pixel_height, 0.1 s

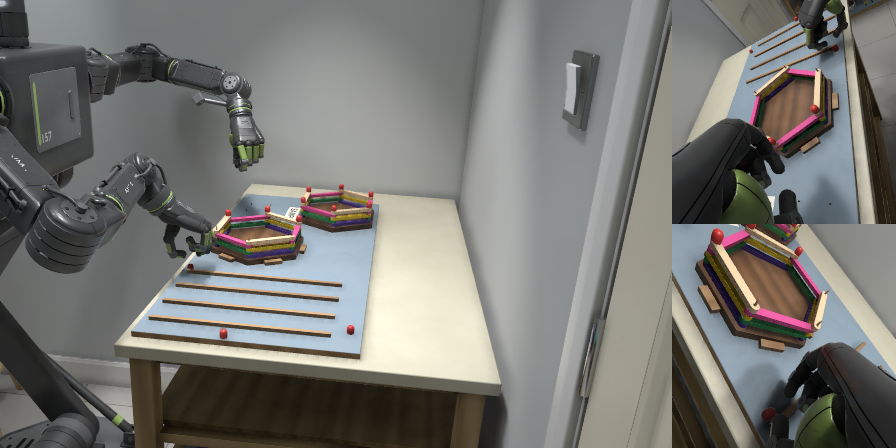R -274 519 1193, 0 100 0, 91 0 41, 8, tips 18 30 107, 18 64 108, 7 43 74, -10 40 66, -21 39 60. L -222 418 1536, -1 100 0, -40 0 92, 8, tips 18 -31 106, 18 -64 108, 6 -43 74, -10 -40 66, -21 -39 59. Base. Camera 557, 2 34 94, 100 -5 0

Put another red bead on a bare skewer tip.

R191261032500500500501t500501499i500499500m499500500r500500500l500500500 L240170139500500500501t500500500i500500500m500500500r500500500l500500500 B500500500
